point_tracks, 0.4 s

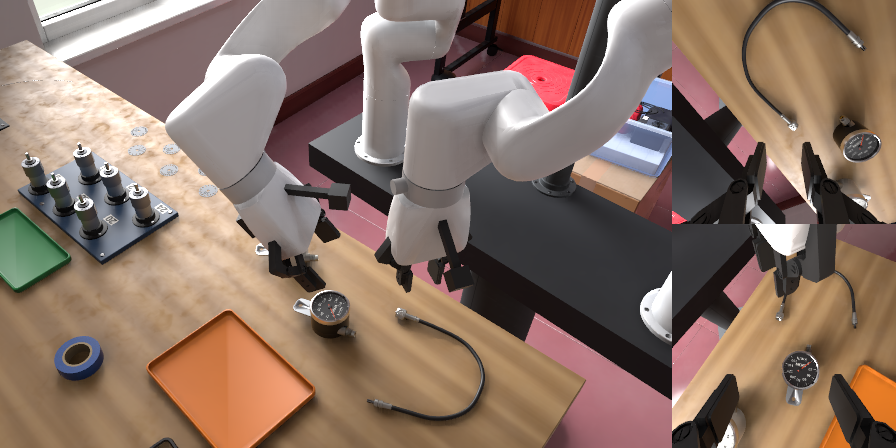R -22 48 838, 57 67 48, -21 68 -70, 89. L 118 64 822, 1 72 69, -95 22 -22, 38. Camera 730, 0 -72 -69
0: (266.9, 198.2, 0.780)
1: (328.0, 230.1, 0.876)
2: (310.4, 285.6, 0.799)
10: (428.7, 204.9, 0.739)
11: (400.5, 273.8, 0.816)
12: (438.5, 264.1, 0.828)

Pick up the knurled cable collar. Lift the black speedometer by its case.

0: (263.6, 219.4, 0.803)
1: (332.2, 253.1, 0.882)
2: (303.4, 307.2, 0.809)
10: (420.0, 224.1, 0.764)
11: (402.3, 296.6, 0.831)
12: (421.3, 272.1, 0.864)
